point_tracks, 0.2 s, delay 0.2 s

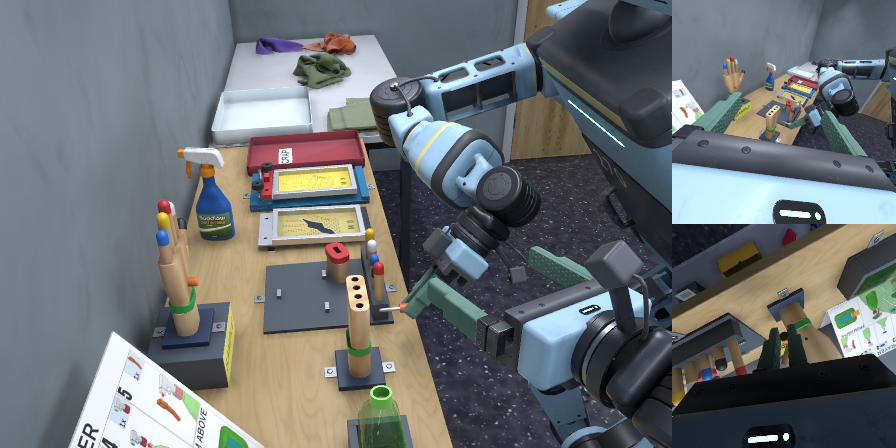R 111 120 868, -63 76 17, 5 25 -97, 11. L 145 49 550, -46 -36 81, 89 -22 41, 110. Base. Camera 636, -5 -86 -51
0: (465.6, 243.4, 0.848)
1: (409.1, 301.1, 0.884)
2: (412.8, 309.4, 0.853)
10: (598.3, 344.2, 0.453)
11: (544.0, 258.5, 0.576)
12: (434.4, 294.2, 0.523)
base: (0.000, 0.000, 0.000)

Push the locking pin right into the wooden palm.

0: (463.1, 243.8, 0.847)
1: (406.3, 302.2, 0.877)
2: (408.8, 307.7, 0.858)
10: (598.2, 344.2, 0.453)
11: (543.9, 258.5, 0.576)
12: (434.3, 294.3, 0.523)
